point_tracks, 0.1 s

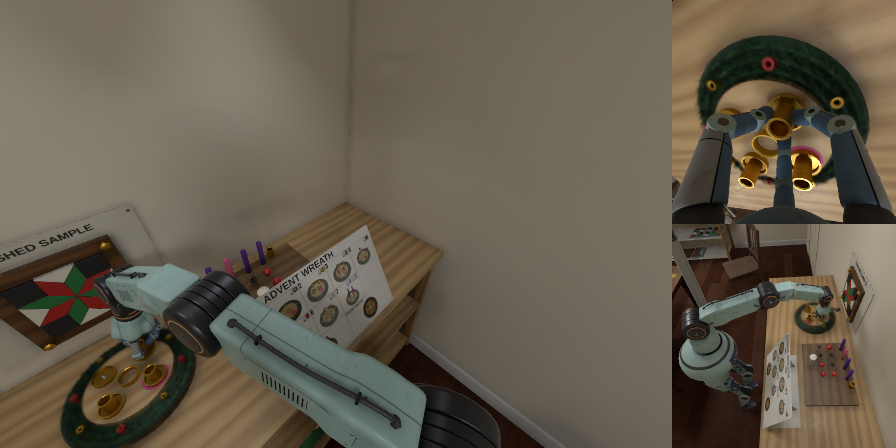R -551 345 724, -21 82 54, 98 20 8, 22, tips 0 -21 147, 14 9 144, -16 10 146. Base. Camera 782, 0 -80 -60
0: (131.4, 318.6, 0.659)
1: (132.7, 343.5, 0.722)
2: (148.1, 345.9, 0.725)
3: (0.000, -0.021, 0.147)
4: (0.014, 0.009, 0.144)
5: (-0.016, 0.010, 0.146)
base: (0.000, 0.000, 0.000)

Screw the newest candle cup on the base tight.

0: (130.6, 319.0, 0.659)
1: (135.7, 343.3, 0.725)
2: (143.7, 347.2, 0.721)
3: (0.000, -0.009, 0.141)
4: (0.004, 0.002, 0.139)
5: (-0.007, -0.001, 0.140)
